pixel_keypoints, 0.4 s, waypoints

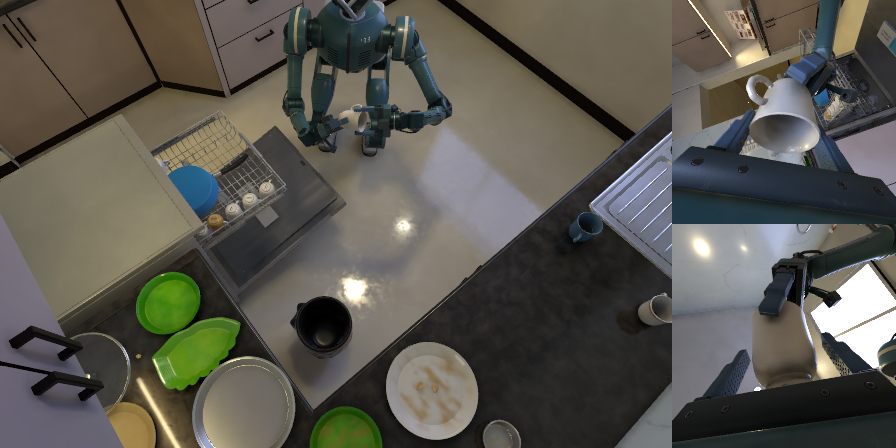R 58 -391 1614, 82 -23 -53, 44 -35 83, 98. L 79 -376 1600, -99 -1 12, 5 85 53, 76. Base. Camera 2158, 0 -43 -90

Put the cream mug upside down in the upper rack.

R489358500511344512519339489 L553345500521363498520329502 B500500500
